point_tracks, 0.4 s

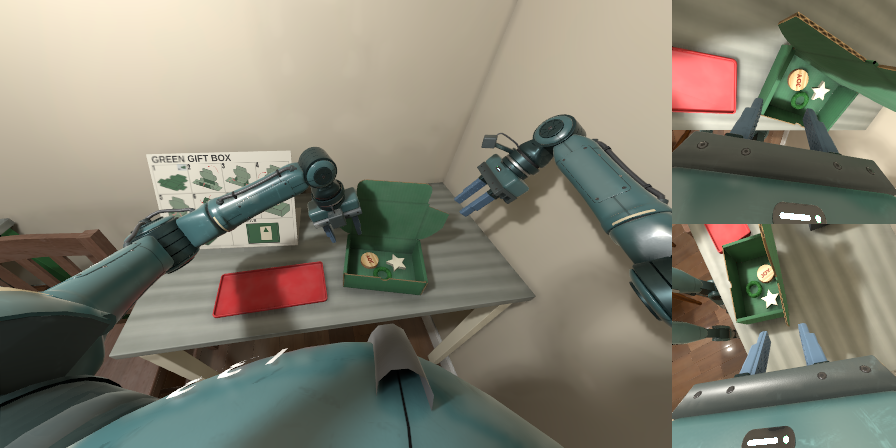R 321 -49 564, -51 57 65, 12 -70 71, 40. L 24 24 574, 28 62 73, 95 -31 -10, 57. Base. Head 12 45. Camera 1365, 0 -71 -71
0: (510.9, 168.9, 0.486)
1: (466.1, 211.5, 0.542)
2: (459.2, 196.3, 0.585)
10: (330.4, 199.4, 0.487)
11: (358.8, 227.6, 0.570)
12: (330.1, 236.8, 0.578)
base: (0.000, 0.000, 0.000)
head: (0.209, 0.787)

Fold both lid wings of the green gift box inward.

0: (510.9, 168.9, 0.486)
1: (466.2, 211.5, 0.542)
2: (459.3, 196.3, 0.585)
10: (294.2, 182.2, 0.490)
11: (333.6, 208.4, 0.565)
12: (310.5, 224.3, 0.570)
head: (0.211, 0.787)
